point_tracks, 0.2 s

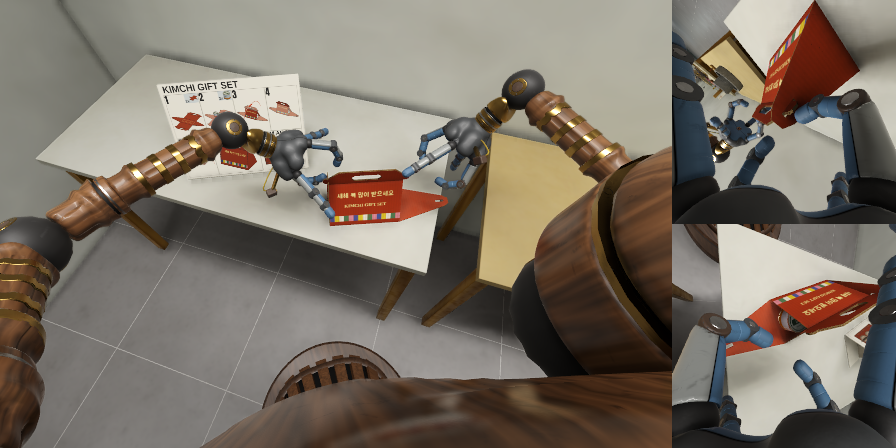R 263 -143 852, -53 54 65, -51 -82 27, 47, tips 0 -33 163, 145 0 159, 0 33 163, -144 0 159. L -11 -146 838, 82 24 52, -57 44 69, 47, tips 0 33 163, 144 0 159, 0 -33 163, -145 0 159. Base. Camera 1622, 0 -49 -87
0: (462.5, 141.6, 0.774)
1: (435.3, 181.4, 0.843)
2: (421.3, 163.1, 0.861)
3: (0.000, -0.033, 0.163)
4: (0.145, 0.000, 0.159)
5: (0.000, 0.033, 0.163)
6: (-0.144, 0.000, 0.159)
10: (292.6, 154.9, 0.775)
11: (324.6, 176.8, 0.862)
12: (338.2, 163.2, 0.815)
13: (0.000, 0.033, 0.163)
14: (0.144, 0.000, 0.159)
15: (0.000, -0.033, 0.163)
16: (-0.145, 0.000, 0.159)
base: (0.000, 0.000, 0.000)

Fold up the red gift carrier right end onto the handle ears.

0: (468.1, 142.3, 0.782)
1: (444.6, 182.6, 0.856)
2: (428.1, 165.7, 0.870)
4: (0.146, 0.000, 0.158)
6: (-0.146, 0.000, 0.157)
10: (292.6, 154.9, 0.775)
11: (324.6, 176.9, 0.862)
12: (338.2, 163.2, 0.815)
14: (0.147, 0.000, 0.156)
15: (0.000, -0.034, 0.163)
16: (-0.146, 0.000, 0.158)
